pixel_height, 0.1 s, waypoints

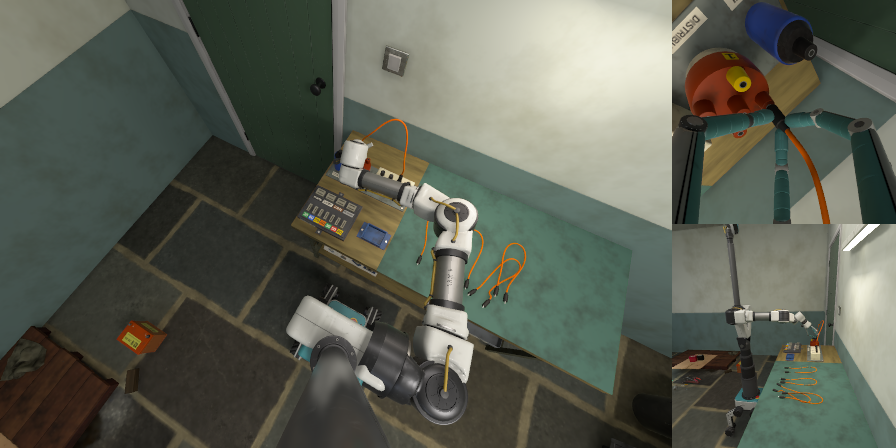R 96 915 693, 13 77 63, 8 -64 76, 12, tips 0 -20 199, 8 3 196, -9 2 197. Base. Camera 1070, 0 93 36, 100 0 0

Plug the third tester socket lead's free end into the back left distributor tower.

R358153136499500501499t500501500i483495493m518494493 B500500500
